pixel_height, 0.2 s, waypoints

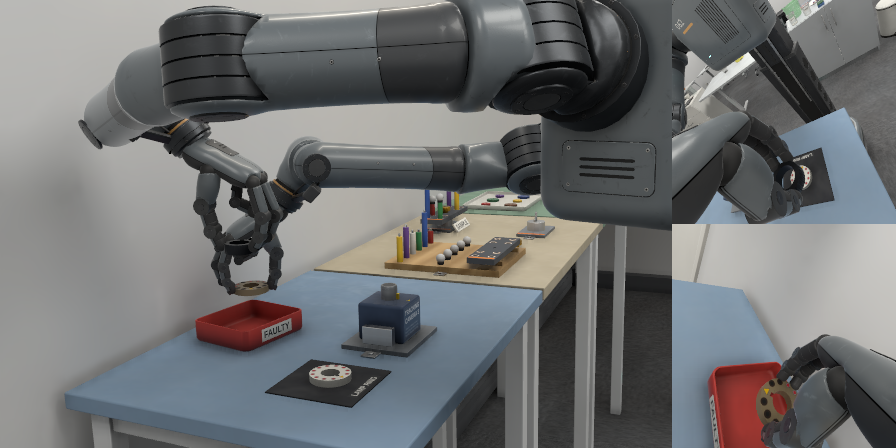R -152 331 1243, 0 100 0, -99 0 -11, 49, tips 17 14 124, 27 79 125, 6 80 125, -13 42 57. L -135 208 996, 1 100 -1, -99 2 15, 31, tips 16 -23 123, 26 -71 124, 6 -71 124, -14 -43 56. Base. Camera 420, -1 19 98, 100 4 0

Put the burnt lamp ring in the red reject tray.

R250289076500501501485t502527494i499486498m500486497r500500500 L237239212500500500485t502479494i499511497m500510497r500500500 B500500500
